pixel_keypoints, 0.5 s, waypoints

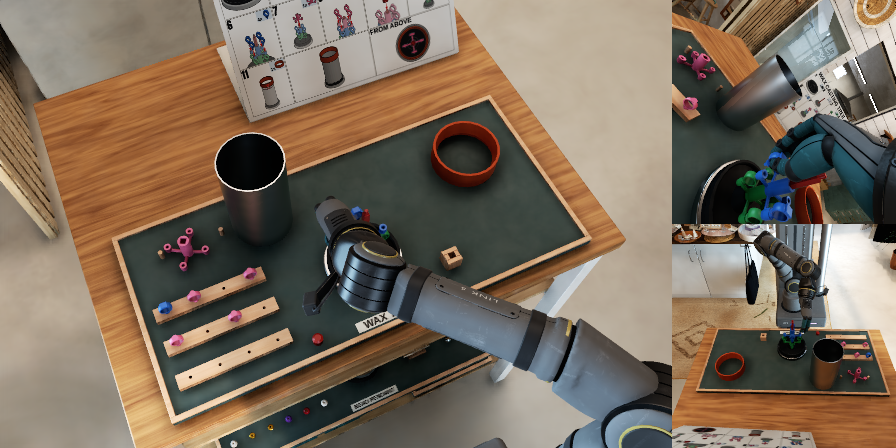R 1 12 935, 9 23 97, -39 -89 25, 0, tips 13 33 103, 20 44 105, 5 46 105. Base. Camera 968, -1 -47 -88

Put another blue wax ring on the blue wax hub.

R501477501512518501506499501t501503499i500498500m500497499 B500500500
